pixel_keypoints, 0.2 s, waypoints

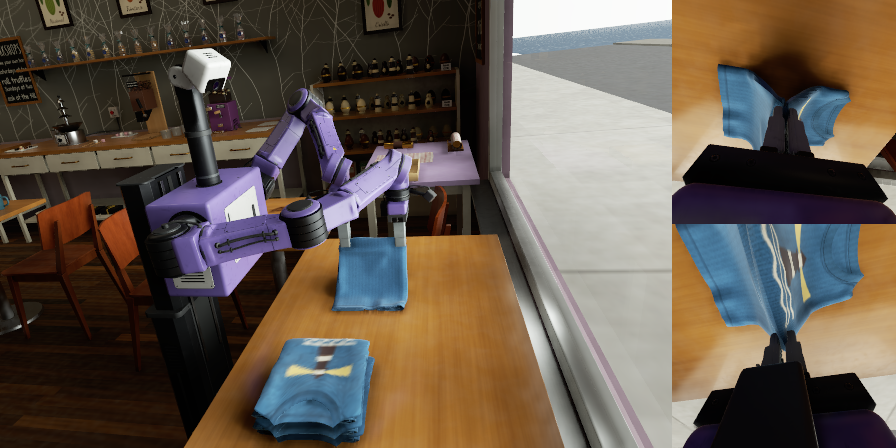R 178 46 1253, 11 93 35, 20 -37 91, 11. L 27 50 1289, 12 93 35, 20 -37 91, 7. Base. Camera 1444, -11 -93 -35

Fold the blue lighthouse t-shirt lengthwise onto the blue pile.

R559447492562512495562507489 L503450492508509489507513495 B500500500
